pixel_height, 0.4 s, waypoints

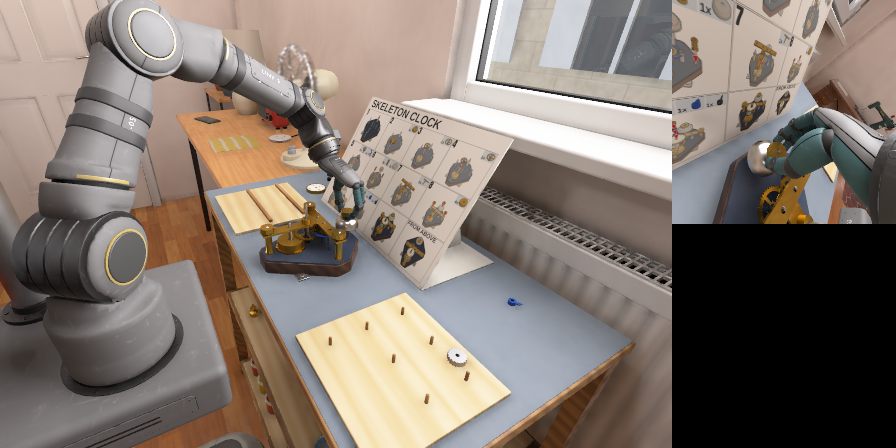R 27 337 644, 0 100 0, 73 0 -69, 18, tips 14 22 105, 20 54 106, 5 53 105. Base. Camera 428, 0 50 87, 100 -1 0

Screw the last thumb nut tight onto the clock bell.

R346209091499579500485t500510497i499493497m500496498 B500500500
